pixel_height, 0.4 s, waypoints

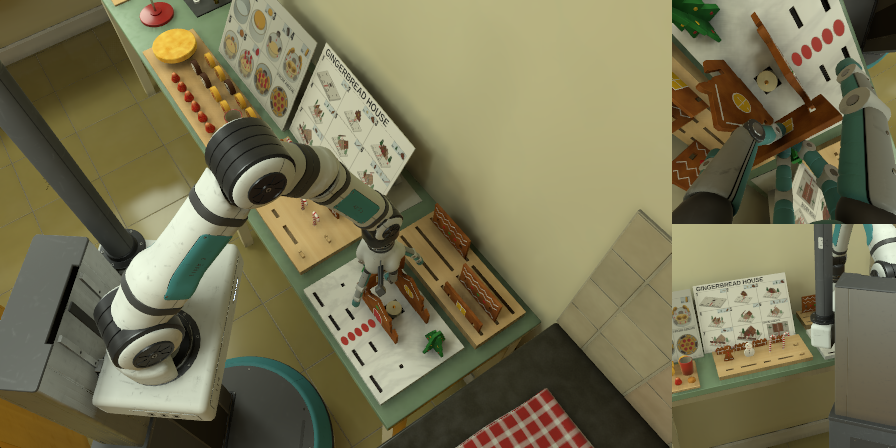R 32 1237 589, 1 100 1, -55 0 83, 4, tips 0 -10 146, 91 -29 145, 6 8 146, -6 8 146, -89 -29 145. Base. Camera 1370, -5 86 50, 100 6 0

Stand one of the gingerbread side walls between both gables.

R380274115500500500496t500512493i499500500m493492494r505490494l500500500 B500500500
